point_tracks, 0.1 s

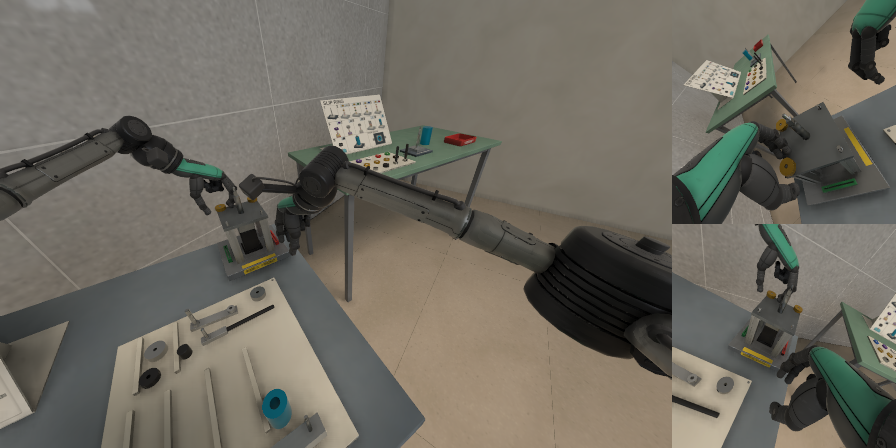R -104 42 495, -13 86 49, -47 -49 74, 35, tips 15 22 124, 24 72 126, 6 71 125, -10 40 66, -21 39 59. L -307 -48 591, 4 82 57, -72 42 -56, 41, tips 13 -16 125, 24 -72 126, 7 -73 125, -10 -41 63, -21 -39 58. Base. Head 6 21. Camera 1208, -3 -82 -57
0: (289.9, 191.3, 0.437)
1: (292.0, 249.0, 0.475)
2: (284.3, 235.4, 0.515)
3: (0.015, 0.022, 0.124)
4: (0.024, 0.072, 0.126)
5: (0.006, 0.071, 0.125)
6: (-0.010, 0.040, 0.066)
7: (-0.021, 0.039, 0.059)
10: (201.4, 160.1, 0.522)
11: (206.7, 209.2, 0.574)
12: (230.0, 200.4, 0.608)
13: (0.013, -0.016, 0.125)
14: (0.024, -0.072, 0.126)
15: (0.007, -0.073, 0.125)
16: (-0.010, -0.041, 0.063)
17: (-0.021, -0.039, 0.058)
base: (0.000, 0.000, 0.000)
head: (0.107, 0.362)

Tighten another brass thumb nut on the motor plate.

0: (290.1, 191.0, 0.437)
1: (292.2, 248.9, 0.475)
2: (284.4, 235.1, 0.515)
5: (0.006, 0.072, 0.125)
10: (201.9, 159.9, 0.521)
11: (207.5, 208.9, 0.574)
12: (230.0, 200.5, 0.607)
13: (0.014, -0.020, 0.125)
15: (0.007, -0.073, 0.126)
16: (-0.010, -0.041, 0.065)
17: (-0.021, -0.039, 0.060)
